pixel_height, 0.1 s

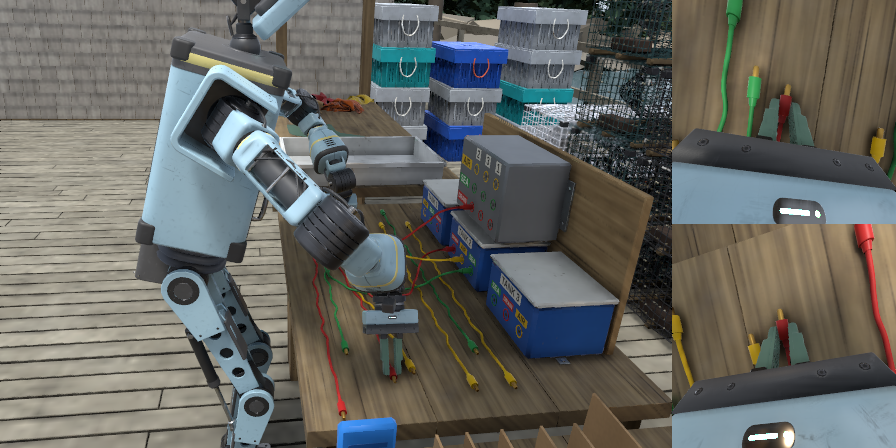R 138 723 963, 5 86 -50, -99 -1 -12, 14. L 25 723 1770, -5 87 49, 100 0 10, 15. Base. Camera 738, 1 38 92, 100 -3 0

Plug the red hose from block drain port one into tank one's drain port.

R391368014500500500486 L336221014500500500485 B500500500
